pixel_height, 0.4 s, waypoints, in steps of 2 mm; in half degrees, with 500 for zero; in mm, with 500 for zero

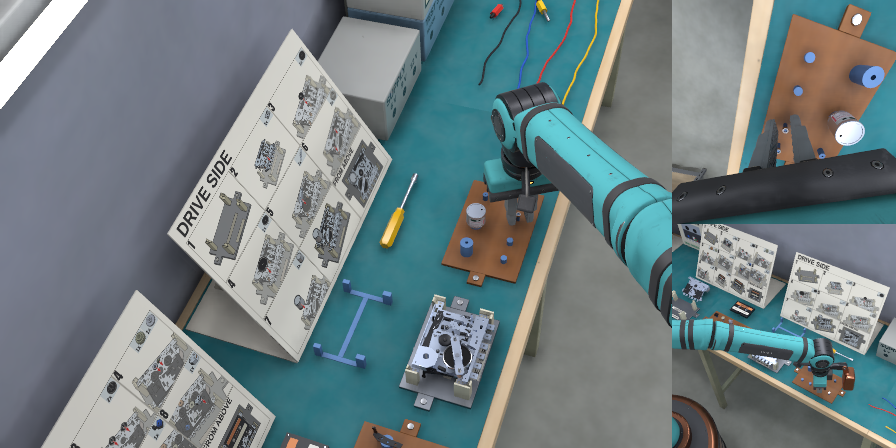R 168 1204 933, 0 100 0, -99 0 -14, 17. Camera 2014, -8 79 61, 99 10 0

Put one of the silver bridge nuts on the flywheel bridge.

R519209411500498500489
